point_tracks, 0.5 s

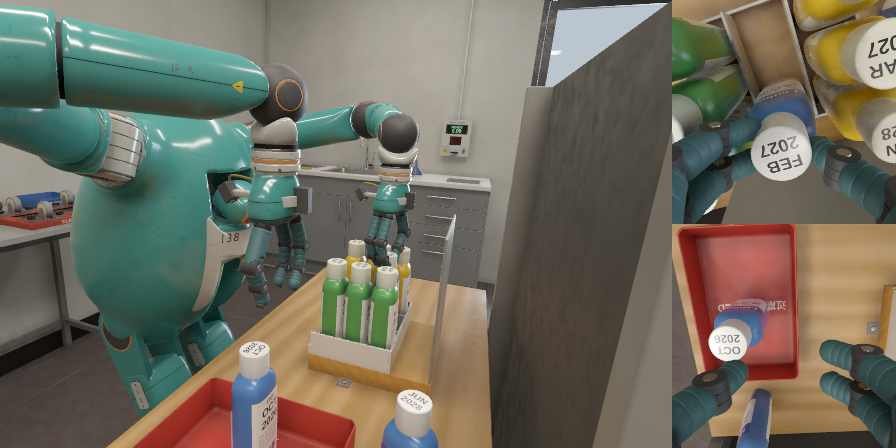R -80 80 491, -5 97 24, 35 -21 91, 46, tips 0 -32 145, 12 31 147, -12 31 146. L 103 65 733, -4 97 23, 65 -15 74, 27, tips 0 22 145, 12 -22 146, -12 -21 146. Base. Camera 441, 5 -97 -23
0: (274.8, 193.4, 0.463)
1: (260.8, 293.9, 0.461)
2: (285.9, 275.8, 0.522)
3: (0.000, -0.032, 0.145)
4: (0.012, 0.031, 0.147)
5: (-0.012, 0.031, 0.146)
10: (392.6, 195.2, 0.705)
11: (394.3, 253.6, 0.750)
12: (381.0, 258.8, 0.715)
13: (0.000, 0.022, 0.145)
14: (0.012, -0.022, 0.146)
15: (-0.012, -0.021, 0.146)
base: (0.000, 0.000, 0.000)

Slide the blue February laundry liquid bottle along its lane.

0: (274.5, 193.5, 0.463)
1: (260.4, 293.9, 0.461)
2: (285.6, 275.8, 0.522)
4: (0.012, 0.030, 0.147)
10: (354.4, 192.0, 0.733)
11: (355.6, 249.4, 0.772)
12: (345.6, 252.5, 0.748)
13: (0.000, 0.007, 0.140)
14: (0.012, -0.009, 0.142)
15: (-0.012, -0.010, 0.143)
